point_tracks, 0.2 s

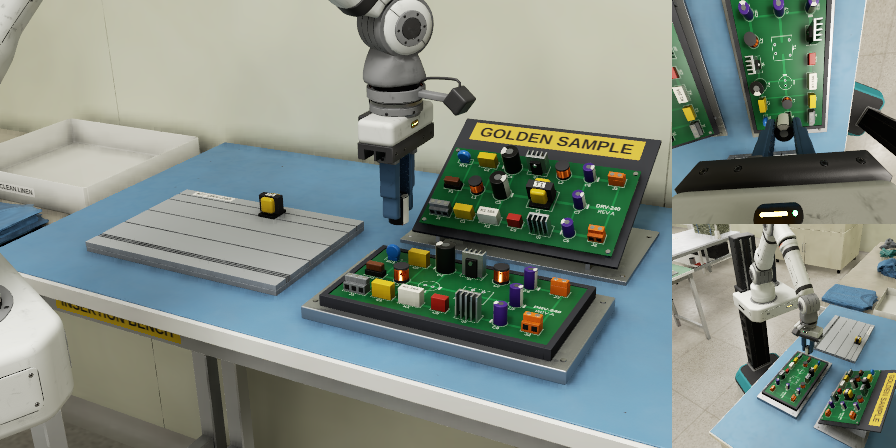R 77 -25 1133, 4 92 39, -52 35 -78, 24. Base. Camera 553, -5 -92 -39
0: (395.4, 109.5, 1.087)
1: (405.0, 197.4, 1.150)
2: (388.8, 209.1, 1.116)
base: (0.000, 0.000, 0.000)

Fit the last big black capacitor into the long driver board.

0: (421.8, 130.4, 1.071)
1: (426.3, 221.6, 1.125)
2: (419.1, 227.4, 1.110)
